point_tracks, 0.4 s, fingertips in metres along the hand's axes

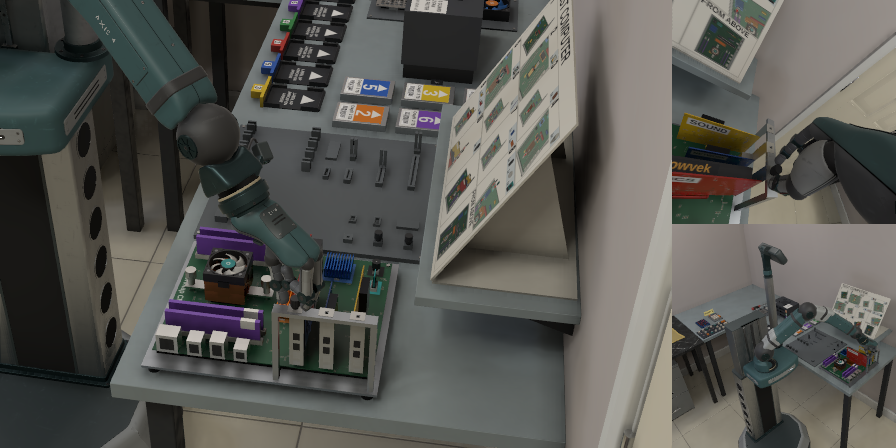R -53 94 1350, 1 82 58, 78 35 -51, 7, tips 12 31 125, 19 62 126, 7 44 71. Base. Camera 1040, 2 -80 -60
0: (290.1, 220.1, 1.280)
1: (285.5, 293.1, 1.357)
2: (301.8, 301.4, 1.343)
3 thumb: (0.012, 0.031, 0.125)
4 index: (0.019, 0.062, 0.126)
5 middle: (0.007, 0.044, 0.071)
base: (0.000, 0.000, 0.000)

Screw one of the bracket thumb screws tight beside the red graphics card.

0: (290.1, 220.1, 1.280)
1: (287.6, 294.3, 1.355)
2: (299.6, 300.4, 1.345)
3 thumb: (0.009, 0.043, 0.124)
4 index: (0.024, 0.049, 0.124)
